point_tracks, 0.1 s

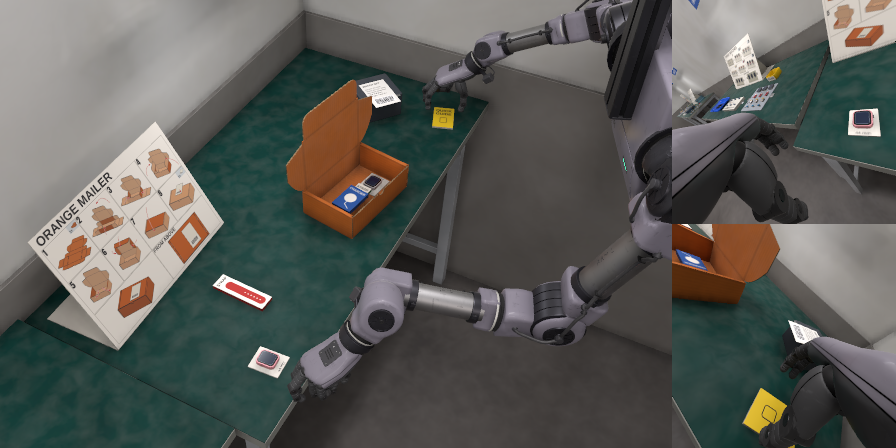R 300 -327 2106, -5 70 71, -99 -14 8, 74, tips 15 2 124, 25 91 125, 5 91 125, -11 40 66, -27 37 59. L -26 298 1413, 0 71 71, 94 -25 25, 71, tips 15 -4 125, 24 -90 126, 5 -90 126, -11 -40 66, -27 -37 60. Base. Camera 2112, 0 -70 -71
0: (450.5, 67.7, 2.021)
1: (460.8, 106.8, 2.103)
2: (426.8, 102.3, 2.110)
3: (0.015, 0.002, 0.124)
4: (0.025, 0.091, 0.125)
5: (0.005, 0.091, 0.125)
6: (-0.011, 0.040, 0.066)
7: (-0.027, 0.037, 0.059)
10: (319.9, 345.5, 1.328)
11: (343.7, 376.5, 1.424)
12: (297.5, 391.4, 1.402)
13: (0.015, -0.004, 0.125)
14: (0.024, -0.090, 0.126)
15: (0.005, -0.090, 0.126)
16: (-0.011, -0.040, 0.066)
17: (-0.027, -0.037, 0.060)
base: (0.000, 0.000, 0.000)

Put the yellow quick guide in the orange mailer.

0: (450.9, 65.1, 2.038)
1: (461.6, 103.8, 2.119)
2: (428.0, 99.5, 2.128)
4: (0.025, 0.092, 0.125)
10: (320.0, 345.8, 1.328)
11: (343.9, 376.6, 1.424)
12: (297.5, 391.6, 1.401)
14: (0.025, -0.090, 0.126)
17: (-0.027, -0.037, 0.059)
